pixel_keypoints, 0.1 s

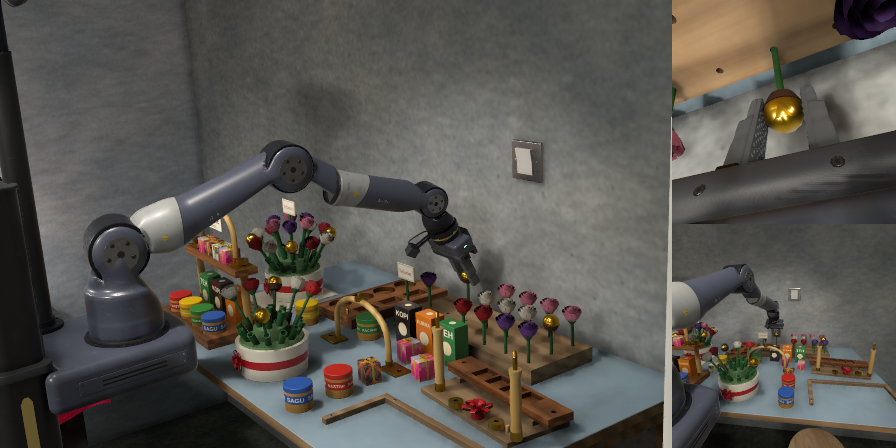R 301 121 1986, 46 78 43, -48 -19 86, 30. Base. Camera 1557, -7 -97 -25

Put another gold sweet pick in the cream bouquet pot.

R607492494634558495623552493 B500500500
